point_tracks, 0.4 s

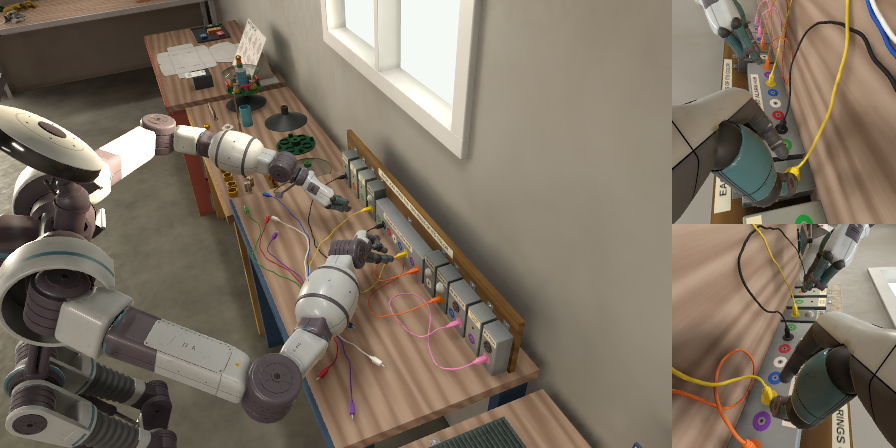R 153 92 1682, 78 28 56, -33 -58 74, 10, tips 22 37 153, 23 80 155, 9 55 89. L 28 -69 1916, 71 23 66, -51 -47 72, 10, tips 21 -37 153, 23 -80 155, 9 -54 92. Base. Camera 1194, -7 -79 -61
0: (355.2, 242.8, 1.615)
1: (386.6, 255.7, 1.671)
2: (382.7, 249.7, 1.693)
3: (0.022, 0.037, 0.153)
4: (0.023, 0.080, 0.155)
5: (0.009, 0.055, 0.089)
10: (317.9, 194.2, 1.836)
11: (340.7, 201.5, 1.926)
12: (345.2, 205.3, 1.905)
13: (0.021, -0.037, 0.153)
14: (0.023, -0.080, 0.155)
15: (0.009, -0.054, 0.092)
base: (0.000, 0.000, 0.000)

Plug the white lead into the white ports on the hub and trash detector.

0: (351.0, 248.6, 1.593)
1: (383.6, 264.6, 1.640)
2: (381.0, 258.0, 1.663)
3: (0.022, 0.038, 0.153)
5: (0.009, 0.055, 0.093)
10: (312.9, 197.2, 1.827)
11: (332.1, 202.6, 1.929)
12: (337.9, 205.7, 1.910)
13: (0.021, -0.036, 0.153)
14: (0.024, -0.080, 0.154)
